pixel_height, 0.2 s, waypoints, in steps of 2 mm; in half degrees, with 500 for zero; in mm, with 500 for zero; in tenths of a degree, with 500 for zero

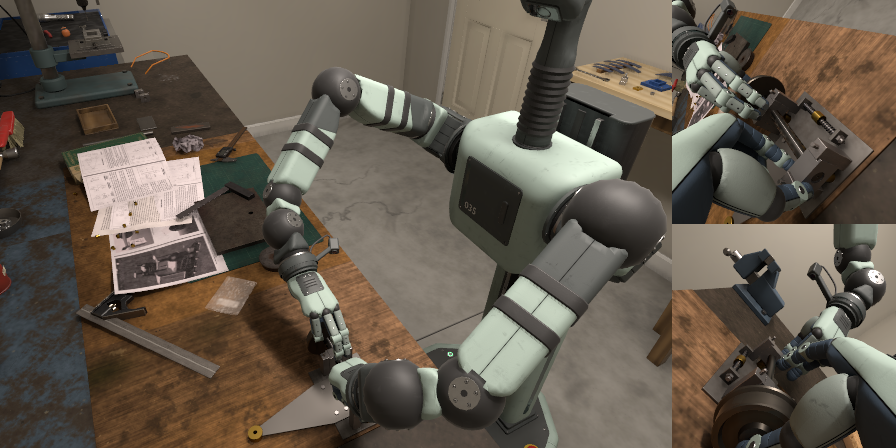R -6 595 475, 19 91 -38, 39 -42 -82, 70, tips 13 -3 104, 20 79 105, 5 79 105, -8 34 55. L 33 602 366, 0 100 0, 44 0 -90, 6, tips 13 -25 104, 13 -48 105, 5 -38 53, -9 -37 46. Base. Camera 1544, 0 60 80, 100 0 0

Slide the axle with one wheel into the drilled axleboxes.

R332343475499500500484t501516501i500500500m500500500r500500500 L357404472500499500494t503471488i505525487m500501501r500500500 B500500500
